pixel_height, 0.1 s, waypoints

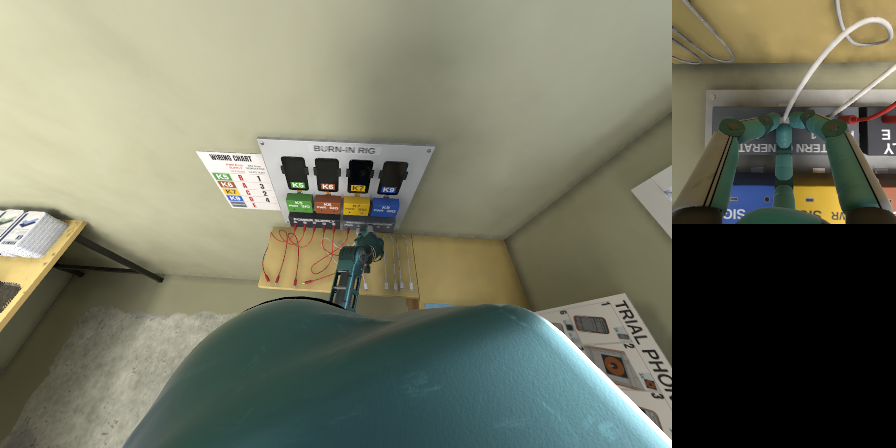R 125 746 446, 8 51 86, -84 -43 33, 2, tips 0 -13 152, 12 7 152, -1 1 144. Base. Head -30 57. Camera 855, 0 84 54, 100 0 0

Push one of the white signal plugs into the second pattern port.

R367231109501499500508t500523486i472484480m510494493 B500500499 E503499
